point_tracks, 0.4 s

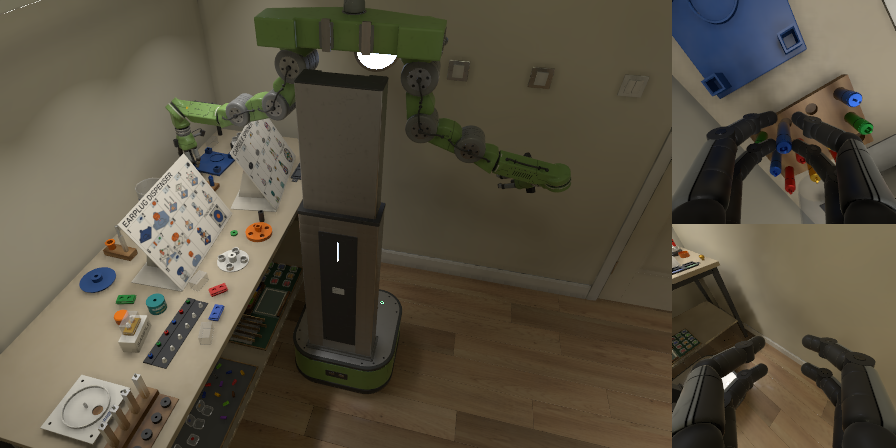R 647 -173 1743, -31 -9 95, 93 -25 28, 40, tips 18 -28 147, 18 28 146, -18 28 146, -18 -28 147. L -616 -254 1963, 1 77 64, 64 49 -59, 15, tips 18 16 146, 18 -15 146, -18 -16 147, -18 17 147. Base. Camera 1150, -1 -77 -64
0: (528.1, 177.2, 1.629)
1: (499.2, 179.2, 1.735)
2: (512.2, 175.7, 1.751)
3: (0.018, -0.028, 0.147)
4: (0.018, 0.028, 0.146)
5: (-0.018, 0.028, 0.146)
6: (-0.018, -0.028, 0.147)
10: (184.4, 138.6, 1.886)
11: (192.4, 165.2, 1.952)
12: (188.7, 161.8, 1.973)
13: (0.018, 0.016, 0.146)
14: (0.018, -0.015, 0.146)
15: (-0.018, -0.016, 0.147)
16: (-0.018, 0.017, 0.147)
base: (0.000, 0.000, 0.000)

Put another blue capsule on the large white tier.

0: (528.2, 177.2, 1.630)
1: (499.2, 179.2, 1.735)
2: (512.3, 175.7, 1.752)
4: (0.018, 0.029, 0.146)
6: (-0.018, -0.028, 0.146)
10: (186.3, 118.6, 1.898)
11: (193.3, 146.0, 1.963)
12: (191.6, 142.3, 1.987)
14: (0.018, -0.016, 0.146)
15: (-0.018, -0.011, 0.146)
16: (-0.018, 0.011, 0.145)
